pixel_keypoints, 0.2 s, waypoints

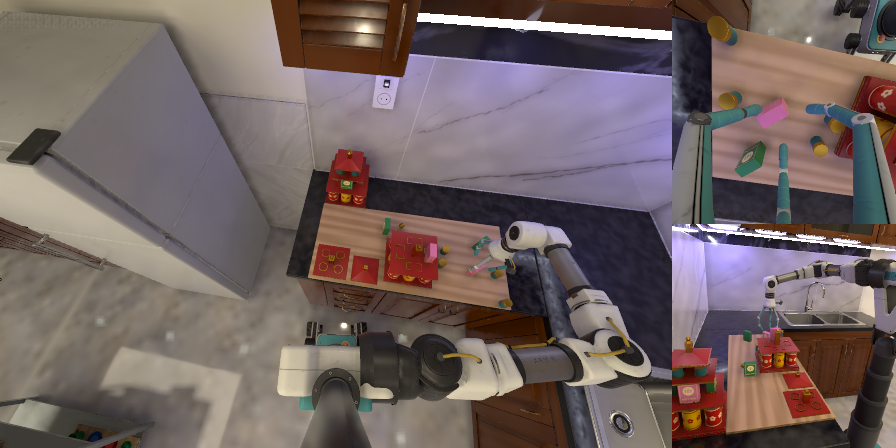R 594 168 1055, 0 47 88, -88 -42 22, 76, tips 0 -45 199, 39 22 200, -39 22 200. Base. Camera 1137, -1 -46 -89

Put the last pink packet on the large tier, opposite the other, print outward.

R657546515652568515632554513t500499500i500500500m500500500
